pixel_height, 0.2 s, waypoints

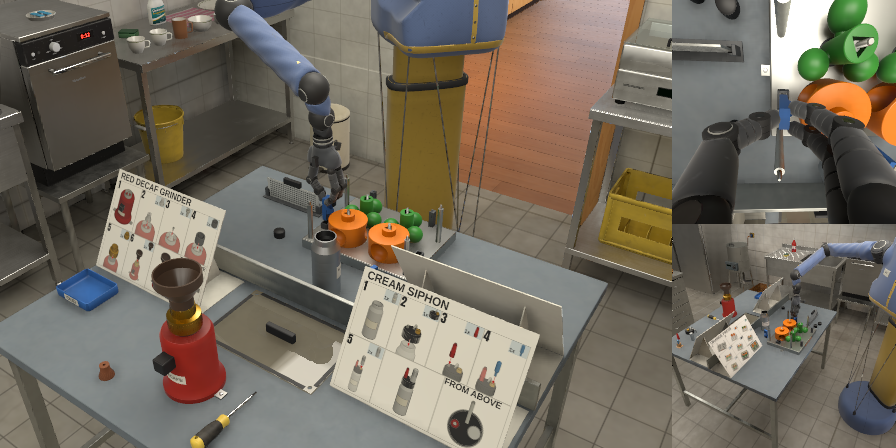R -39 1047 1794, 4 100 -1, 80 -3 -60, 8, tips 0 -15 176, 15 15 178, -15 15 178. Base. Camera 1192, 0 54 84, 100 1 0

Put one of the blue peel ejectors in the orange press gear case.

R325196143500500500492t500520491i500483493m500483493 B500500500
